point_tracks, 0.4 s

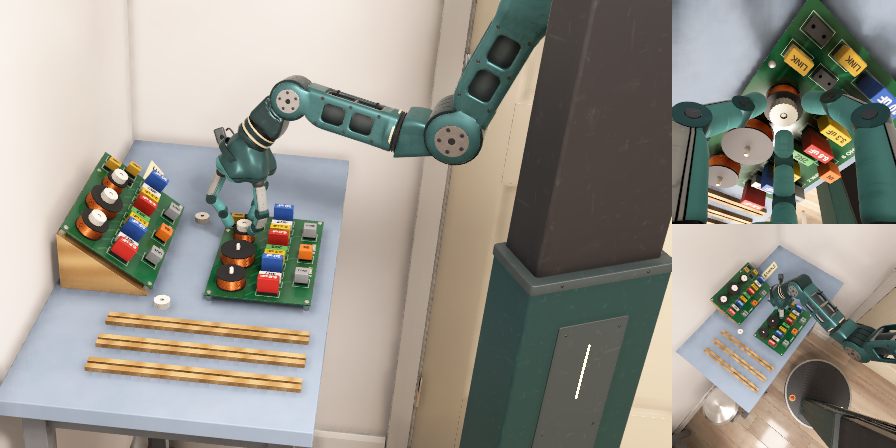R -156 -7 1715, -8 85 53, 99 3 10, 35, tips 0 -26 152, 23 13 153, -22 13 152. Base. Camera 949, 7 -85 -52
0: (245.7, 156.8, 1.652)
1: (227.4, 218.5, 1.712)
2: (260.0, 219.4, 1.718)
3: (0.000, -0.026, 0.152)
4: (0.023, 0.013, 0.153)
5: (-0.022, 0.013, 0.152)
base: (0.000, 0.000, 0.000)

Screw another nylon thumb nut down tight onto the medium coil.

0: (243.2, 143.8, 1.632)
1: (226.0, 208.3, 1.688)
2: (256.0, 206.2, 1.702)
3: (0.000, -0.026, 0.153)
4: (0.022, 0.012, 0.153)
5: (-0.021, 0.013, 0.152)
